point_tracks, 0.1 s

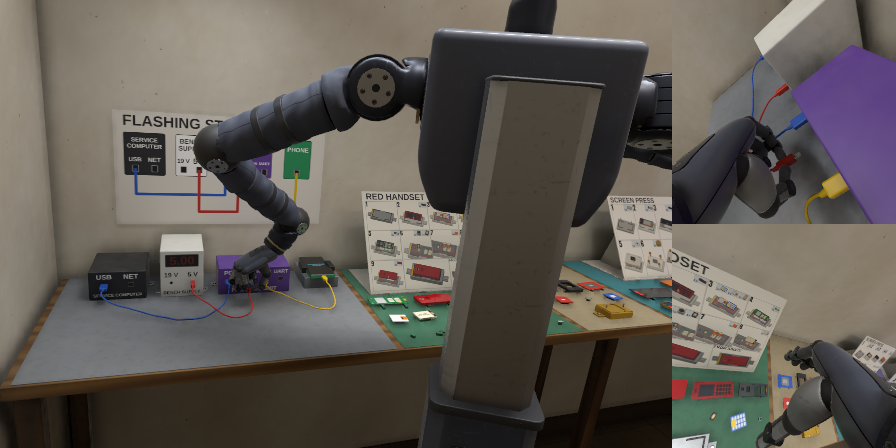R 479 -69 1232, -9 96 27, 18 -25 95, 96, tips 15 -12 123, 21 106 124, 4 106 125, -13 107 122, -28 104 102. L -222 175 1201, -9 96 28, 95 0 32, 1, tips 18 -35 106, 18 -57 108, 7 -45 63, -10 -43 56, -22 -41 51. Base. Camera 1341, 8 -96 -27
0: (528.2, 150.3, 1.200)
1: (523.6, 201.1, 1.176)
2: (515.3, 192.3, 1.287)
3: (0.015, -0.012, 0.123)
4: (0.021, 0.106, 0.124)
5: (0.004, 0.106, 0.125)
6: (-0.013, 0.107, 0.122)
7: (-0.028, 0.104, 0.102)
10: (249.2, 247.6, 1.168)
11: (251.4, 292.0, 1.205)
12: (243.2, 292.4, 1.198)
13: (0.018, -0.035, 0.106)
14: (0.018, -0.057, 0.108)
15: (0.007, -0.045, 0.063)
16: (-0.010, -0.043, 0.056)
17: (-0.022, -0.041, 0.051)
base: (0.000, 0.000, 0.000)

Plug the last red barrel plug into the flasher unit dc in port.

10: (248.3, 245.8, 1.181)
11: (250.4, 289.6, 1.218)
12: (242.6, 290.0, 1.212)
13: (0.020, -0.052, 0.097)
14: (0.022, -0.041, 0.097)
